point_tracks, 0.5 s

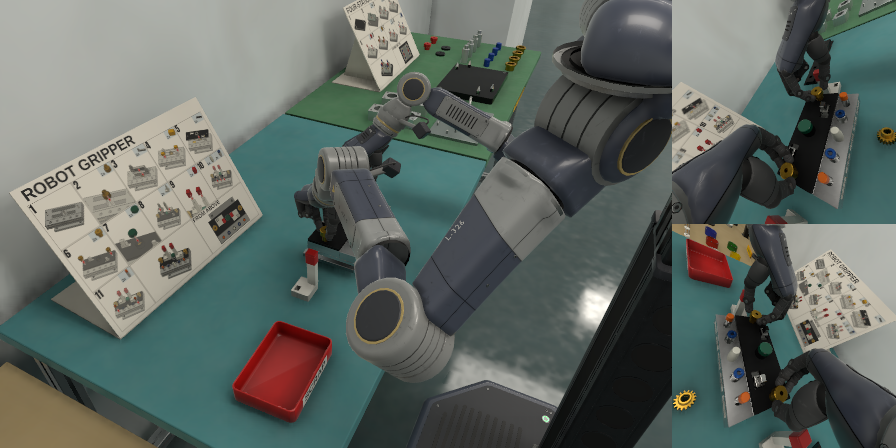R 53 -79 1078, -1 79 62, -95 19 -25, 16, tips 15 31 124, 24 63 125, 6 62 124, -10 42 57, -22 42 52. L -19 9 964, 0 78 62, 38 57 -73, 17, tips 14 -30 124, 24 -62 125, 7 -63 125, -10 -42 56, -22 -42 51. Base. Camera 701, 1 -79 -62
0: (361.5, 138.1, 1.004)
1: (367.0, 185.5, 1.083)
2: (351.6, 188.4, 1.074)
3: (0.015, 0.031, 0.124)
4: (0.024, 0.063, 0.125)
5: (0.006, 0.062, 0.124)
6: (-0.010, 0.042, 0.057)
7: (-0.022, 0.042, 0.052)
10: (324.6, 176.0, 0.889)
11: (329.0, 233.3, 0.950)
12: (322.2, 222.4, 0.977)
13: (0.014, -0.030, 0.124)
14: (0.024, -0.062, 0.125)
15: (0.007, -0.063, 0.125)
16: (-0.010, -0.042, 0.056)
17: (-0.022, -0.042, 0.051)
base: (0.000, 0.000, 0.000)

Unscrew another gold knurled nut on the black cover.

0: (361.0, 137.9, 1.006)
1: (360.0, 184.2, 1.088)
2: (358.1, 189.4, 1.072)
3: (0.016, 0.052, 0.117)
4: (0.022, 0.052, 0.122)
5: (0.006, 0.053, 0.121)
7: (-0.021, 0.042, 0.051)
10: (325.2, 175.4, 0.890)
11: (331.0, 228.0, 0.962)
12: (320.1, 226.8, 0.965)
13: (0.018, -0.053, 0.117)
14: (0.022, -0.051, 0.122)
15: (0.006, -0.052, 0.121)
16: (-0.010, -0.043, 0.056)
17: (-0.021, -0.041, 0.051)
